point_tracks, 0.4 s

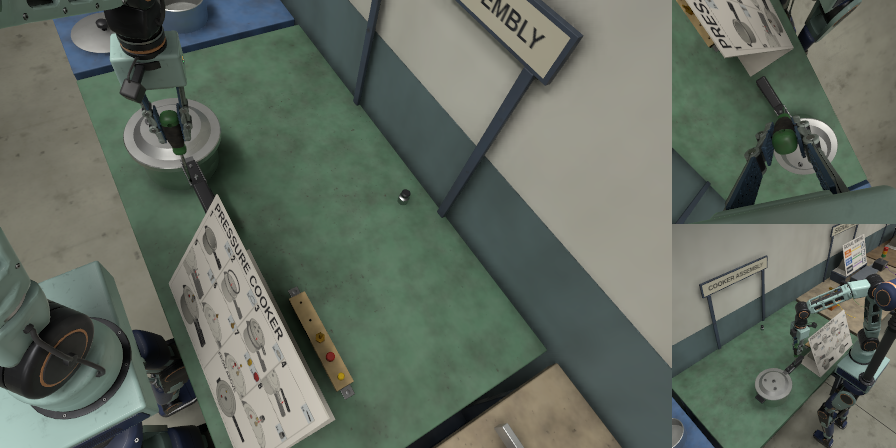R -299 -173 762, -11 49 86, -97 15 -21, 30. Base. Camera 1767, 10 -49 -86
0: (154.5, 76.7, 0.659)
1: (186.1, 127.4, 0.767)
2: (157.4, 130.3, 0.757)
base: (0.000, 0.000, 0.000)

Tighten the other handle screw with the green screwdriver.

0: (154.3, 74.6, 0.655)
1: (183.3, 126.0, 0.763)
2: (159.8, 128.5, 0.754)
